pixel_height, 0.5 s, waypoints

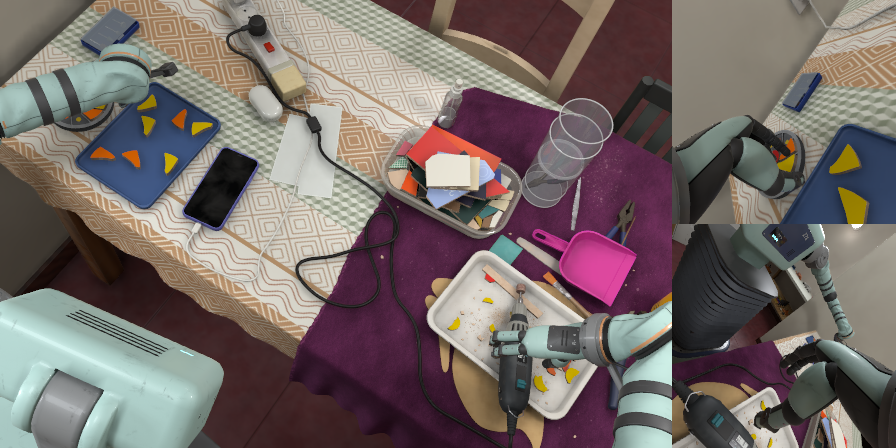R 324 983 283, -9 99 9, -97 -11 21, 61, tips 12 3 105, 18 76 105, 3 76 105. L -318 1102 777, -2 100 2, 66 2 -75, 15, tips 12 -20 104, 13 -58 106, 6 -36 62. Base. Camera 1155, 6 90 44, 100 -7 0

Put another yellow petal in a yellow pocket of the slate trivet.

R522356171500500500501t500500500i499501500m500500500 L131110051498566499501t500500500i499500500m500500500 B500500500
